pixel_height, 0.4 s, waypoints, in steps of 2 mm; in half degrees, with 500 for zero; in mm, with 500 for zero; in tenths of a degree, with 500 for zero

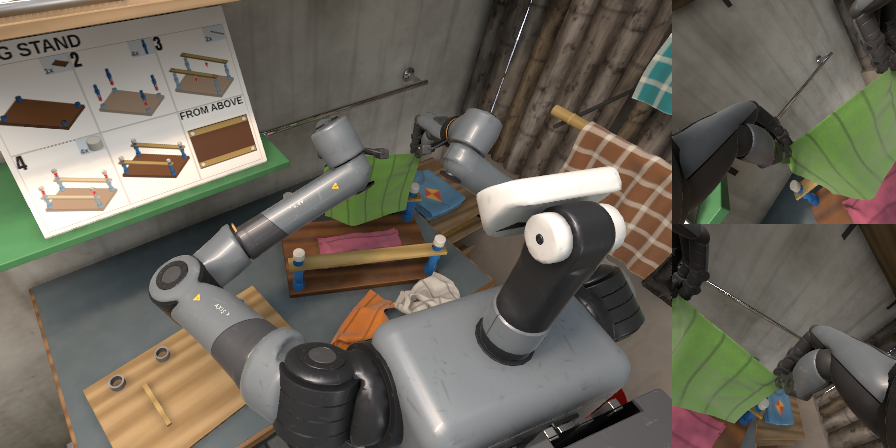R 227 594 838, -9 95 30, -26 -31 91, 0, tips 15 39 122, 24 49 124, 6 49 124, -13 48 121. L 36 596 799, -2 95 31, 6 31 -95, 0, tips 17 -47 122, 25 -59 124, 6 -55 125, -13 -51 121. Base. Camera 1730, 5 71 70, 100 -7 0

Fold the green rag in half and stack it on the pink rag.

R416149568t506526488i499482492m500493496r500500500 L334155567500500500501t504475487i498513495m500510496r500500500 B500500500
